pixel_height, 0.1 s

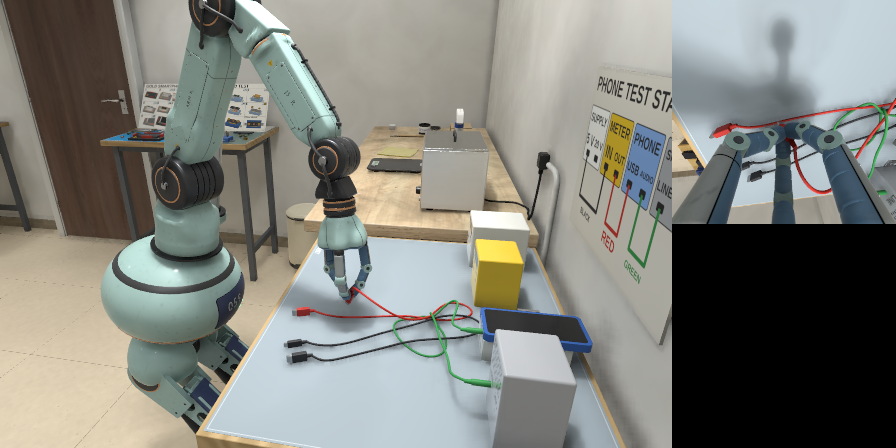R 14 438 732, 8 98 -17, 73 -17 -66, 0, tips 0 -6 145, 9 3 146, -8 4 145. Base. Camera 489, -1 38 93, 100 2 0

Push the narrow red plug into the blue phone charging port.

R356291053497518479501t500508495i482493489m516493490
